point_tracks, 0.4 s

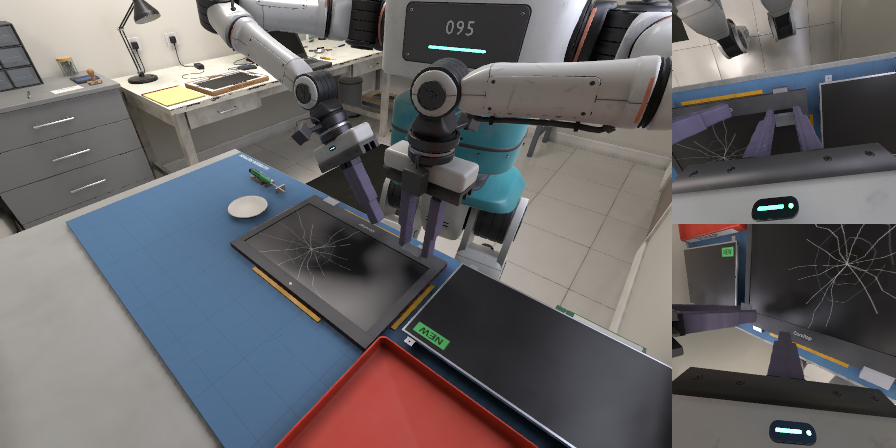R 77 -16 655, 44 88 17, -58 14 81, 0. L 139 33 581, 3 79 61, 72 41 -56, 34. Base. Camera 443, -2 -79 -61
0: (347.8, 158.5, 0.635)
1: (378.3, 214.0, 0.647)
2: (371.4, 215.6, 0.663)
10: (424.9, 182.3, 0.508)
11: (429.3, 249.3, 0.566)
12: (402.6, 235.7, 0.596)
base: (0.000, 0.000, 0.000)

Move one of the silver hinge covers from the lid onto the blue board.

0: (339.3, 138.6, 0.643)
1: (367.2, 197.1, 0.665)
2: (342.2, 194.9, 0.717)
10: (385.7, 212.8, 0.449)
11: (385.8, 278.6, 0.517)
12: (375.4, 272.2, 0.528)
